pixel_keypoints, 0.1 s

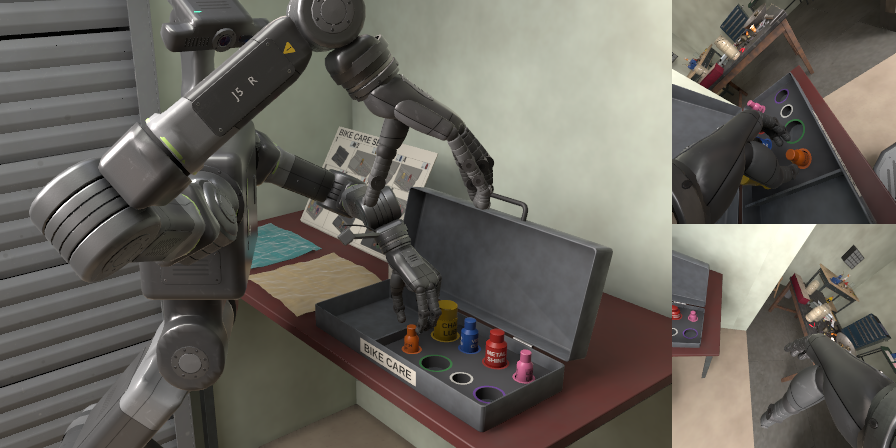R 97 -32 813, 2 94 34, 100 -3 1, 96, tips 15 -12 123, 21 106 124, 4 106 125, -13 107 122, -28 104 102. L 143 182 1389, 3 94 34, -66 -24 71, 37, tips 15 -21 125, 24 -73 126, 6 -73 126, -10 -40 66, -21 -39 59. Base. Camera 736, -2 -94 -34

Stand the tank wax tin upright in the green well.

R589292500 L572524502556601509588622495t500515500i500485500m500485500r500500500l500500500 B500500500
